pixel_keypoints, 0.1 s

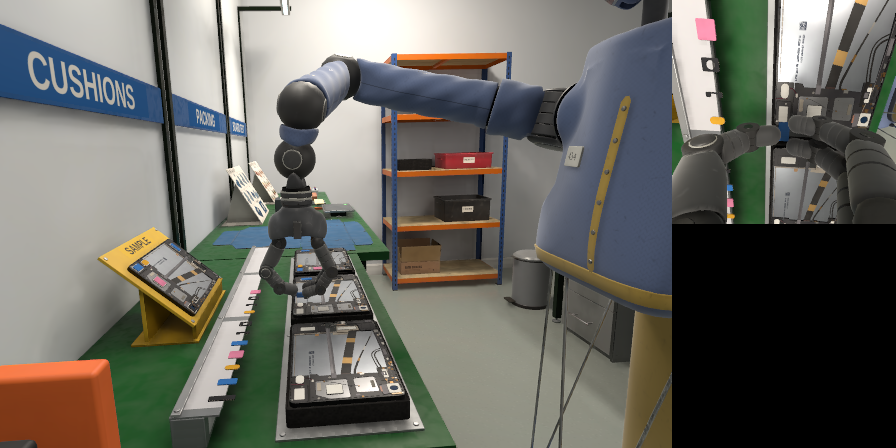R -70 138 838, 2 98 18, 100 -4 7, 7, tips 0 -15 158, 15 14 160, -15 14 160. Base. Camera 1163, -3 -98 -18

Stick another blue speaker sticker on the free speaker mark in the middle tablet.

R461515501459604501469603500t500502499i500499500m500498499 B500500500
